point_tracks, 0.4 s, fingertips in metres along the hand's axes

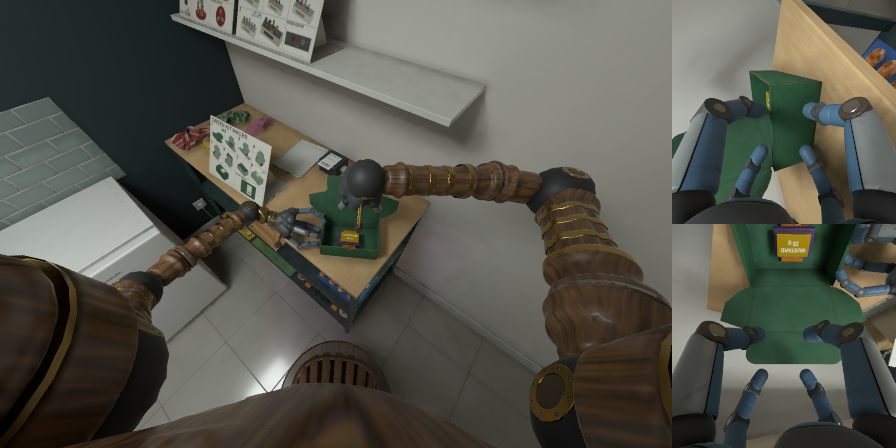R 81 -108 741, 7 -6 100, -64 -77 0, 80, tips 0 -50 179, 50 0 179, 0 50 179, -50 0 179. L -75 34 941, 92 30 25, -34 93 15, 80, tips 0 50 179, 50 0 179, 0 -50 179, -50 0 179. Base. Head 5 55. Camera 860, 0 -57 -82
0: (361.1, 186.7, 0.621)
1: (369.3, 201.8, 0.741)
2: (349.9, 178.7, 0.741)
3 thumb: (0.000, -0.050, 0.179)
4 index: (0.050, 0.000, 0.179)
5 middle: (0.000, 0.050, 0.179)
6 ring: (-0.050, 0.000, 0.179)
10: (289.4, 222.6, 0.911)
11: (313.4, 241.9, 0.948)
12: (321.1, 220.0, 0.933)
13 thumb: (0.000, 0.050, 0.179)
14 index: (0.050, 0.000, 0.179)
15 middle: (0.000, -0.050, 0.179)
16 ring: (-0.050, 0.000, 0.179)
base: (0.000, 0.000, 0.000)
head: (0.086, 0.959)

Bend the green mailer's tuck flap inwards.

0: (350.9, 164.8, 0.634)
1: (360.9, 176.7, 0.756)
2: (341.8, 153.6, 0.744)
3 thumb: (0.000, -0.050, 0.178)
10: (289.4, 222.6, 0.910)
11: (313.3, 242.0, 0.948)
12: (321.1, 220.0, 0.933)
